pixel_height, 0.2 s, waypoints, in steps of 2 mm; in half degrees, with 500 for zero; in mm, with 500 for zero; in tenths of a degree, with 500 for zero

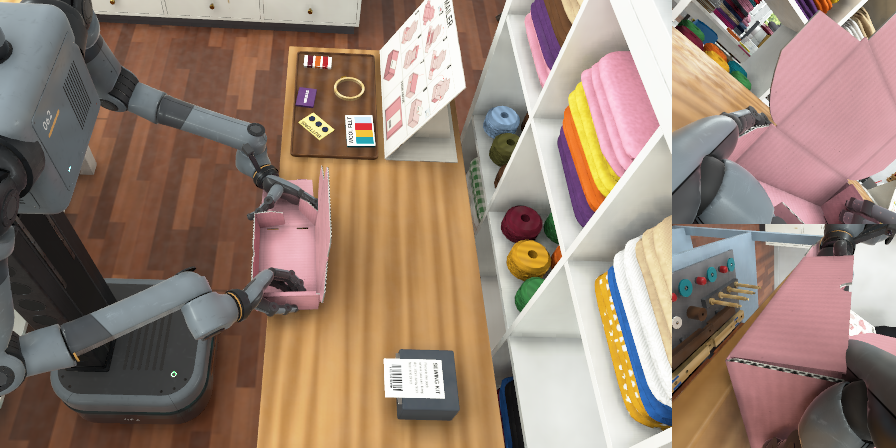R -36 1138 553, 83 56 -3, 4 -1 100, 14, tips 17 29 123, 25 61 123, 6 60 124, -14 60 121. L -55 1125 742, -2 7 -100, -100 1 2, 96, tips 18 37 106, 32 -130 106, 6 -131 107, -21 -131 103. Base. Camera 1991, 4 83 55, 100 -5 0

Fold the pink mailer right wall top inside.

R294299427500500500498t500501500i500499500m500500500r500499500 L287225430496497499500t495498501i500501500m500500500r500499499 B500500500
